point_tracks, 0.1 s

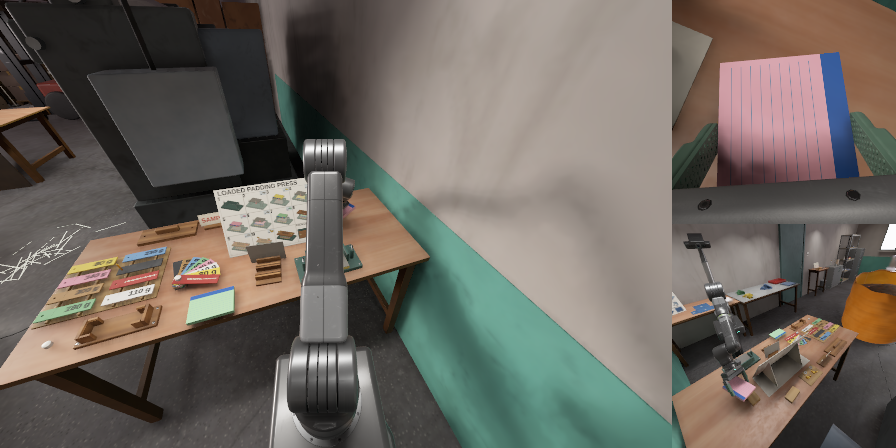R 5 -87 1108, -13 27 95, 74 -61 27, 105. Base. Camera 763, 0 -77 -64
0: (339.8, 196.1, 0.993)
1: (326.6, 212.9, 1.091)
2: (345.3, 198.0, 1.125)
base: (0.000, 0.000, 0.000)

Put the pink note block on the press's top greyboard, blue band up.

0: (341.8, 193.6, 0.965)
1: (332.2, 213.6, 1.062)
2: (345.3, 195.2, 1.097)
